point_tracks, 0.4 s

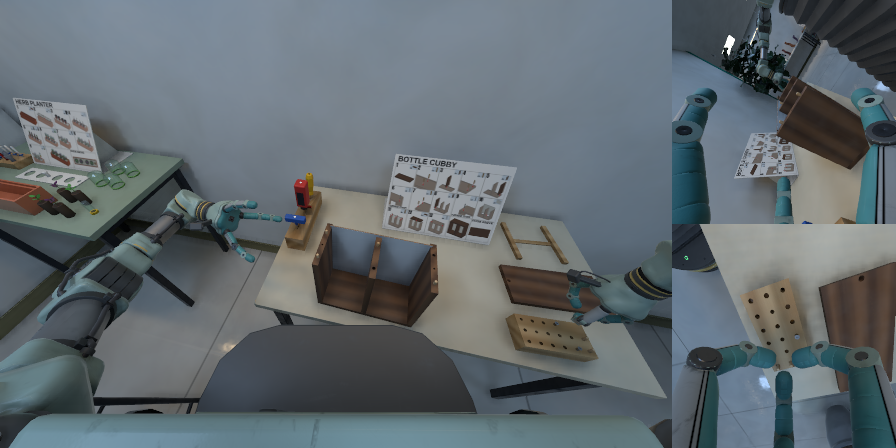R 601 221 553, -1 66 75, 84 -40 36, 19, tips 0 -18 132, 15 9 132, -15 9 132. L -195 9 583, 94 25 -22, -29 95 -15, 142, tips 0 82 146, 71 -41 146, -71 -41 147. Base. Head 0 49. Camera 728, 0 -66 -75
0: (626.8, 291.9, 0.462)
1: (575.0, 317.0, 0.546)
2: (582.1, 308.4, 0.560)
3: (0.000, -0.018, 0.132)
4: (0.015, 0.009, 0.132)
5: (-0.015, 0.009, 0.132)
10: (221.6, 215.4, 0.609)
11: (249.3, 256.8, 0.571)
12: (270.4, 197.7, 0.596)
13: (0.000, 0.082, 0.146)
14: (0.071, -0.041, 0.146)
15: (-0.071, -0.041, 0.147)
base: (0.000, 0.000, 0.000)
head: (0.001, 0.852)

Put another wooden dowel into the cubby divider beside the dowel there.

0: (641.0, 309.6, 0.486)
1: (588.7, 330.3, 0.571)
2: (597.2, 323.3, 0.582)
5: (-0.015, 0.008, 0.132)
10: (221.8, 215.4, 0.610)
11: (249.4, 256.7, 0.571)
12: (270.4, 197.7, 0.596)
14: (0.071, -0.041, 0.147)
